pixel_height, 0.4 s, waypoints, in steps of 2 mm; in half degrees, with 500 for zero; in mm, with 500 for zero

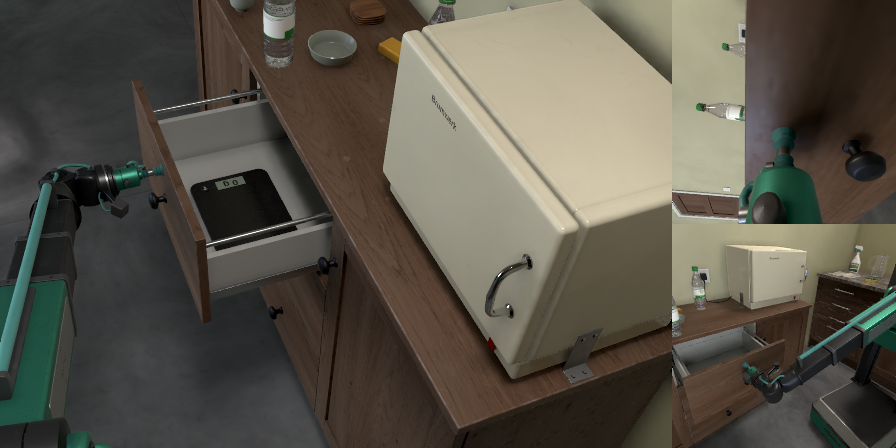R -245 1058 1112, 92 0 39, 16 91 -37, 40. Camera 1794, 5 73 68, 100 -7 0

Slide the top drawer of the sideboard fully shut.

R209158368500500500500
